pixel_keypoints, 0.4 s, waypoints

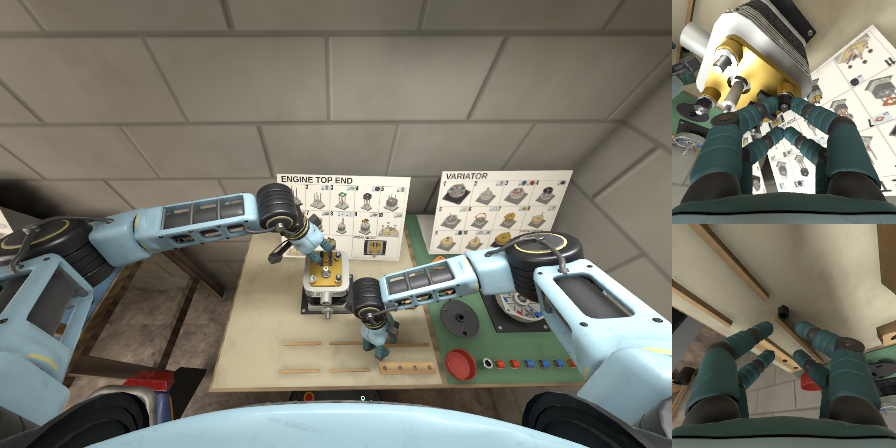R 129 320 611, 28 74 62, 58 -64 51, 21, tips 18 -19 131, 19 19 131, -19 18 131, -19 -19 131. L -46 66 589, 27 43 86, -65 -58 49, 9, tips 18 13 131, 19 -12 131, -19 -6 129, -19 7 129. Base. Head 0 52. Camera 1526, 0 -62 -79

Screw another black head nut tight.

R538642500543682503548665497i500500500m500500500r500501500 L463496532484539482481548485t500489496i500517492m500511495r500489495 B500500500
